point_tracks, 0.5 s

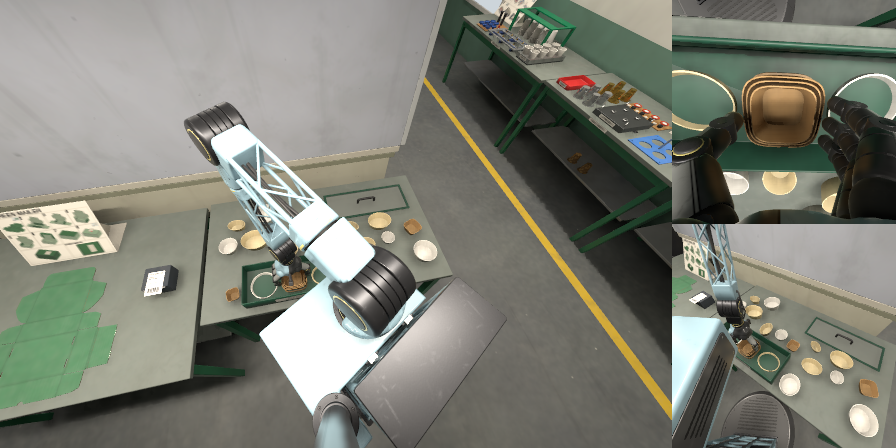R -206 241 1157, -1 53 85, -98 15 -11, 109, tips 0 -68 176, 30 66 179, 0 64 178, -30 64 178. Base. Camera 1184, 0 -53 -85
0: (287.8, 263.9, 1.055)
1: (305.1, 271.5, 1.164)
2: (277.8, 276.2, 1.149)
3: (0.000, -0.068, 0.176)
4: (0.030, 0.066, 0.179)
5: (0.000, 0.064, 0.178)
6: (-0.030, 0.064, 0.178)
base: (0.000, 0.000, 0.000)

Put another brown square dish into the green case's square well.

0: (298.1, 254.8, 1.031)
1: (314.0, 264.6, 1.136)
2: (288.1, 267.0, 1.128)
3: (0.000, -0.062, 0.176)
4: (0.030, 0.062, 0.178)
5: (0.000, 0.061, 0.178)
6: (-0.030, 0.060, 0.178)
